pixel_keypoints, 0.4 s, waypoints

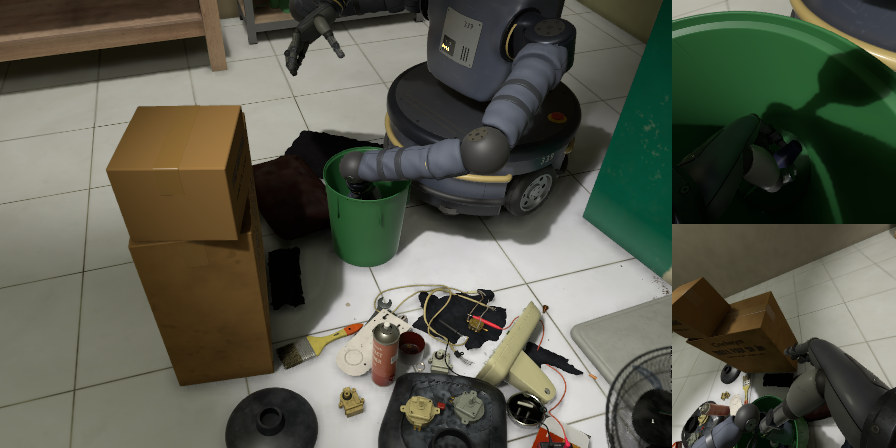R -47 -378 1296, 18 96 -21, -96 22 16, 96, tips 15 -12 123, 21 106 124, 4 106 125, -13 107 122, -28 104 102. L 118 -23 1470, 47 77 43, 29 33 -90, 15, tips 15 -27 124, 15 -70 125, 6 -45 63, -10 -43 55, -22 -41 51. Camera 1064, -2 -74 -67

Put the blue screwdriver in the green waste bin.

R470186500 L523430499547490498540481502t500503500i500497500m500500500r500501500l500500500
